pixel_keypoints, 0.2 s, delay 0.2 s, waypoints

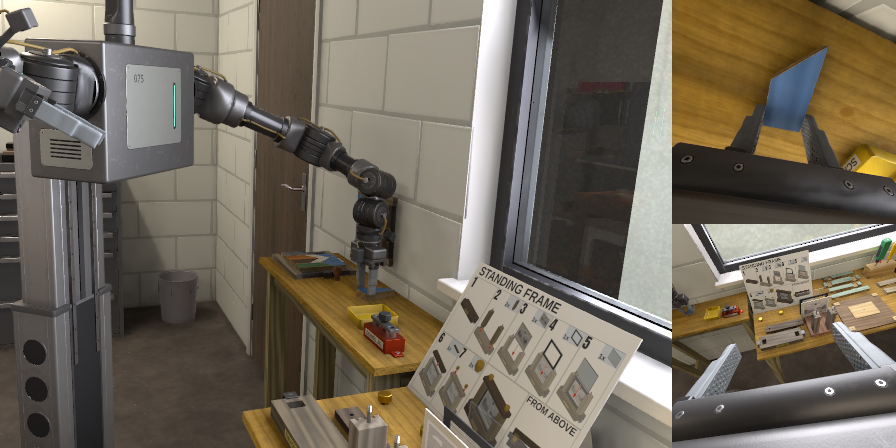R -316 -115 819, 81 48 34, 30 15 -94, 110. L 81 173 1716, -5 98 21, 50 21 -84, 45. Base. Camera 558, 5 -98 -21

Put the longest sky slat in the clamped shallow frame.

R166291500 L532516497536584501523577493 B499500500
